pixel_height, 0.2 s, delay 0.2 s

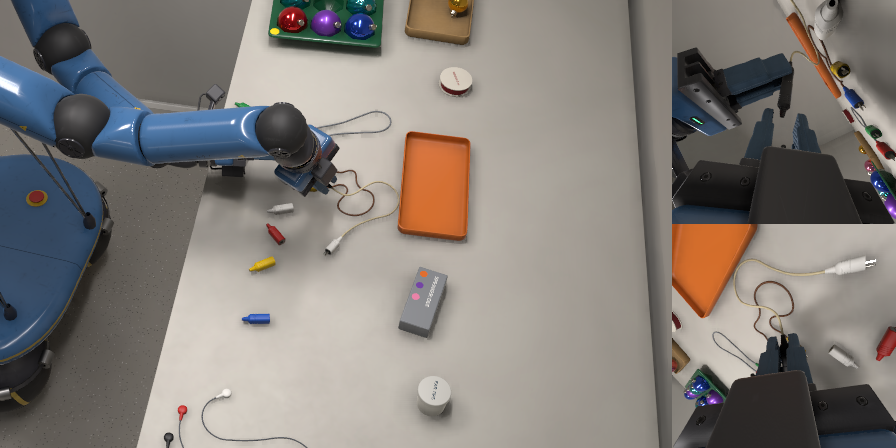R 72 1333 1107, 32 89 33, -54 46 -70, 12. L 20 1310 1150, 100 -3 -3, 4 68 74, 26. Camera 1398, 6 79 61, 100 -7 0

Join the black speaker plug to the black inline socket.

R326186059481451479488 L278150086462499518500
